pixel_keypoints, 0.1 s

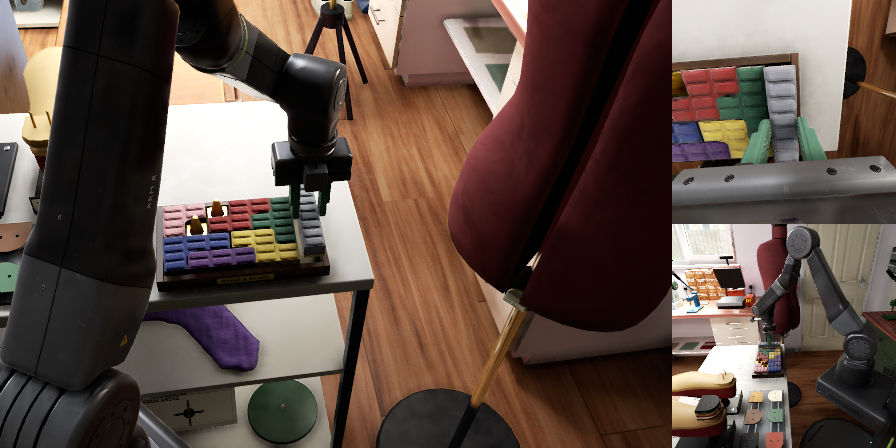R -43 -25 1011, -7 68 73, 98 -9 18, 31. Base. Camera 798, 7 -68 -73

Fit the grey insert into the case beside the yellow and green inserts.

R472393505455482505484477504 B500500500
